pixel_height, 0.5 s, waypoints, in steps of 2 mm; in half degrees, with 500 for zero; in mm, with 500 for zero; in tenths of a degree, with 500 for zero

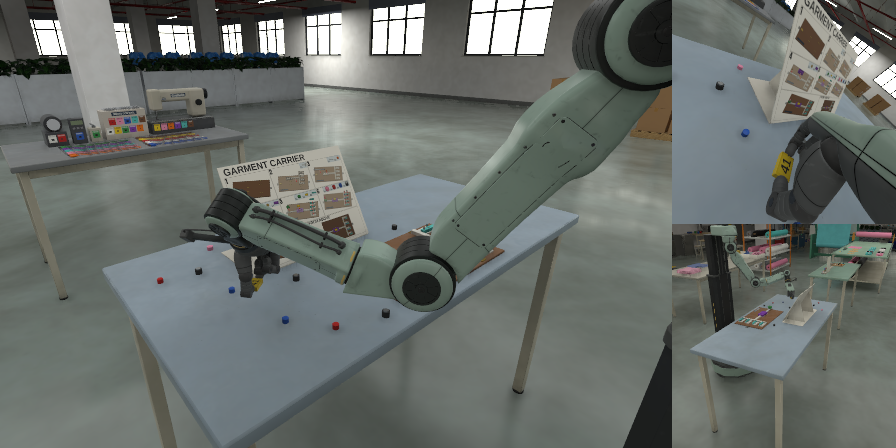R -180 483 761, 0 100 0, 19 0 98, 21, tips 22 29 129, 23 83 130, 8 54 76, -13 51 67. Base. Camera 1387, 0 40 92, 100 0 0

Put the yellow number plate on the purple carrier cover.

R332265454502534499485t500504499i501494498m500499500r500500500 B500500500
